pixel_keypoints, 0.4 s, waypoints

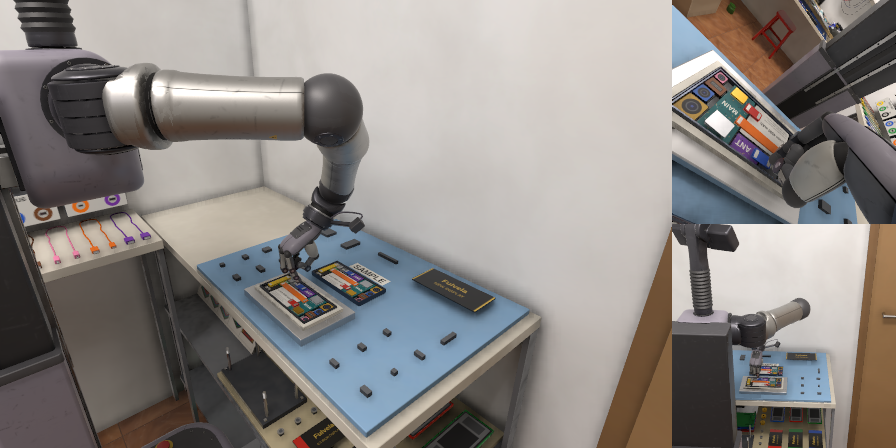R -76 110 830, 1 92 40, -88 20 -44, 0, tips 18 37 67, 14 41 104, 5 36 62, -8 34 55. Base. Camera 486, -2 -92 -40

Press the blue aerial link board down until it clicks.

R461503495470581497458585494t501500500i500499500m500500500r500500500 B500500500
